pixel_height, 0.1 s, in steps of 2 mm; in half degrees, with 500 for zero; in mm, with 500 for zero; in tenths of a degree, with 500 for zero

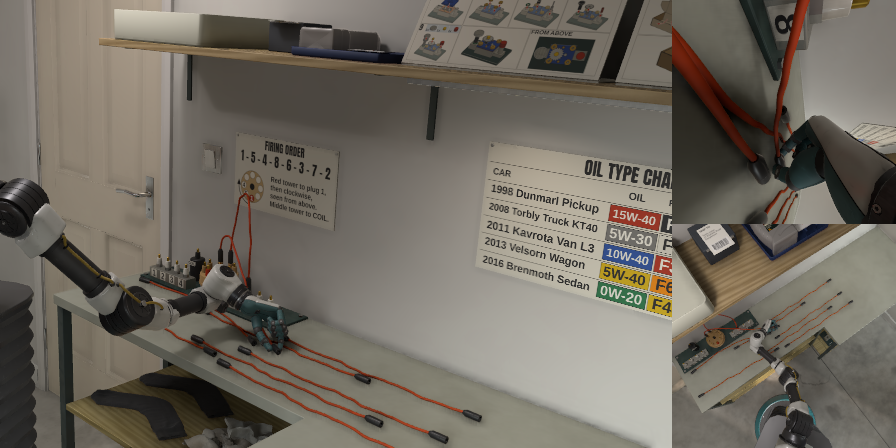R -106 783 1763, 32 66 -68, 91 -1 42, 5, tips 15 32 125, 15 60 126, 6 43 74, -10 40 66, -22 39 59. Base. Camera 1595, 2 25 97, 100 -6 0

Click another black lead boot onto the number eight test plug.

R274345406500500500495t501508497i502489496m500500499r500500498l500501499 B500500500
